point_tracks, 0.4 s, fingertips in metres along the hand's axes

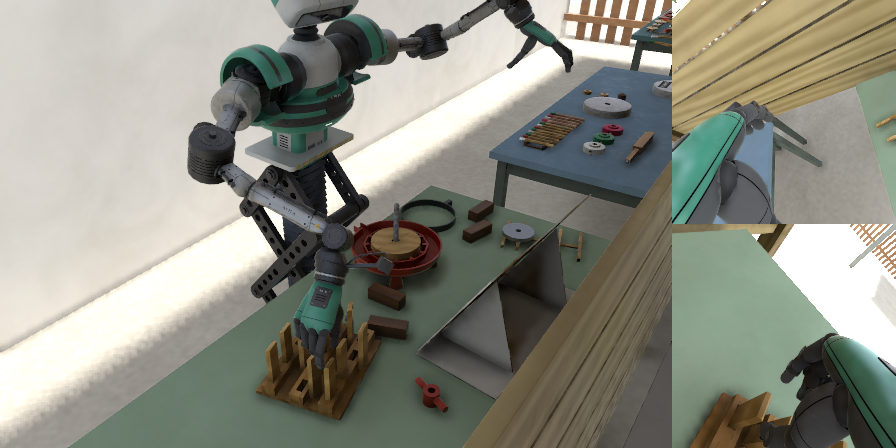R -17 247 1118, 3 86 50, -39 47 -79, 29, tips 16 17 125, 15 77 125, 6 43 74, -10 41 66, -21 39 59. L 574 -435 1655, 3 85 52, -95 -14 28, 96, tips 15 32 111, 21 -125 111, 4 -125 113, -12 -126 108, -30 -122 88. Base. Camera 1695, -3 -86 -52
0: (323.6, 301.9, 1.058)
1: (331.1, 343.6, 1.137)
2: (320.8, 360.0, 1.099)
3 thumb: (0.016, 0.017, 0.125)
4 index: (0.015, 0.077, 0.125)
5 middle: (0.006, 0.043, 0.074)
6 ring: (-0.010, 0.041, 0.066)
7 little: (-0.021, 0.039, 0.059)
10: (544.2, 25.9, 1.593)
11: (516.2, 68.1, 1.672)
12: (559.0, 70.9, 1.639)
13 thumb: (0.015, 0.032, 0.111)
14 index: (0.021, -0.125, 0.111)
15 middle: (0.004, -0.125, 0.113)
16 ring: (-0.012, -0.126, 0.108)
17 little: (-0.030, -0.122, 0.088)
base: (0.000, 0.000, 0.000)

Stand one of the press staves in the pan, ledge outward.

0: (325.5, 310.7, 1.070)
1: (332.8, 351.7, 1.149)
2: (322.7, 368.2, 1.110)
3 thumb: (0.016, 0.016, 0.125)
5 middle: (0.006, 0.043, 0.075)
7 little: (-0.021, 0.039, 0.060)
10: (544.1, 26.0, 1.593)
11: (516.2, 68.2, 1.672)
12: (559.0, 71.0, 1.639)
14 index: (0.021, -0.125, 0.112)
15 middle: (0.004, -0.125, 0.112)
16 ring: (-0.012, -0.127, 0.109)
